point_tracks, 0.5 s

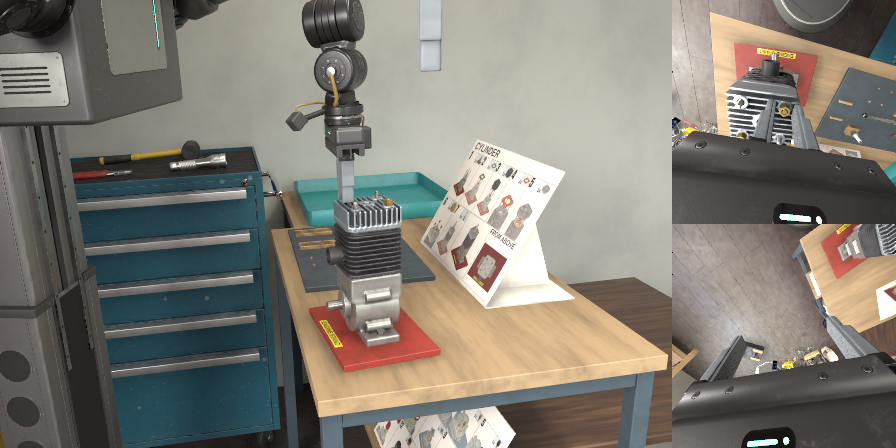R 99 -179 655, 4 96 29, 12 -29 95, 110. L 17 -54 1067, 4 96 29, -19 -27 94, 23. Base. Camera 518, -4 -96 -29
0: (428.5, -66.9, 0.621)
1: (429.4, 57.9, 0.594)
2: (426.2, 54.1, 0.717)
10: (342.2, 122.9, 1.033)
11: (342.5, 189.4, 1.088)
12: (347.5, 195.0, 1.047)
base: (0.000, 0.000, 0.000)

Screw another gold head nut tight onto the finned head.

0: (428.2, -66.9, 0.621)
1: (429.2, 57.8, 0.594)
2: (426.0, 54.0, 0.717)
10: (342.2, 123.0, 1.032)
11: (334.5, 190.9, 1.079)
12: (355.3, 193.5, 1.056)
